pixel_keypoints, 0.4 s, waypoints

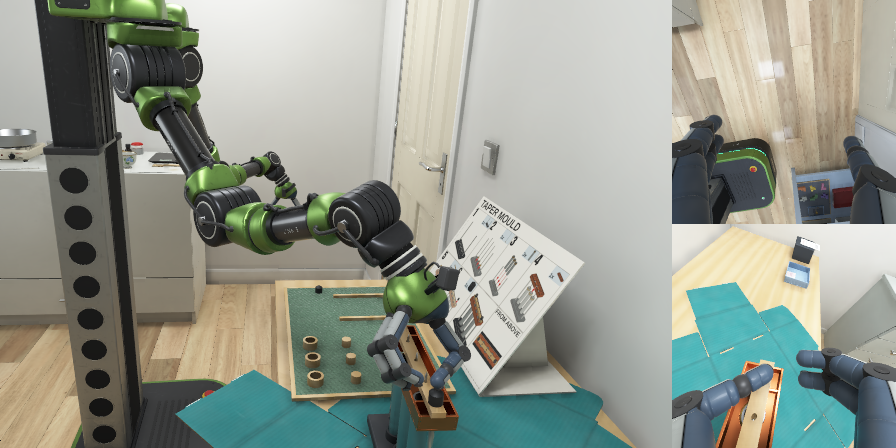R 106 196 592, 2 87 -49, -88 -21 -42, 22, tips 0 -19 128, 12 20 130, -12 21 130. L -207 -25 2059, -4 94 33, 99 8 -9, 126, tips 0 75 145, 12 -74 147, -12 -74 147. Base. Camera 1407, 5 -94 -33

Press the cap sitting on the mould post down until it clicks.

R574558519600697527565690518t500490505i500500500m500500500 L449447499466492499432487499 B500500500
